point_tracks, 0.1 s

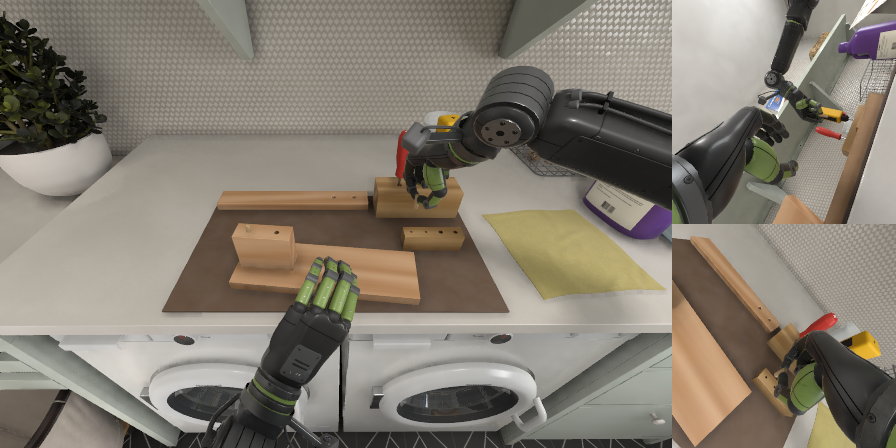R 147 -41 506, 2 75 66, -30 -63 72, 0, tips 18 35 106, 19 53 108, 7 44 65, -10 41 58, -22 41 53. L -5 85 411, 14 -62 77, -60 57 56, 38, tips 15 -20 124, 21 -73 125, 4 -73 125, -12 -74 122, -28 -76 109. Base. Head 0 41. Camera 437, 0 -75 -66
0: (430.8, 136.8, 0.426)
1: (419.8, 203.6, 0.498)
2: (414.2, 197.2, 0.513)
3: (0.018, 0.035, 0.106)
4: (0.019, 0.053, 0.108)
5: (0.007, 0.044, 0.065)
6: (-0.010, 0.041, 0.058)
7: (-0.022, 0.041, 0.053)
10: (315.7, 363.6, 0.318)
11: (320.1, 289.6, 0.427)
12: (343.4, 271.6, 0.394)
13: (0.015, -0.020, 0.124)
14: (0.021, -0.073, 0.125)
15: (0.004, -0.073, 0.125)
16: (-0.012, -0.074, 0.122)
17: (-0.028, -0.076, 0.109)
base: (0.000, 0.000, 0.000)
head: (-0.001, 0.719)

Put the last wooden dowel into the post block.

0: (398.0, 137.2, 0.417)
1: (391.4, 205.3, 0.489)
2: (386.9, 198.7, 0.503)
3: (0.018, 0.039, 0.104)
4: (0.020, 0.049, 0.106)
6: (-0.011, 0.041, 0.058)
7: (-0.021, 0.041, 0.053)
10: (315.9, 363.5, 0.318)
11: (320.3, 289.5, 0.427)
12: (343.5, 271.5, 0.395)
14: (0.021, -0.073, 0.126)
17: (-0.028, -0.075, 0.109)
head: (-0.004, 0.719)
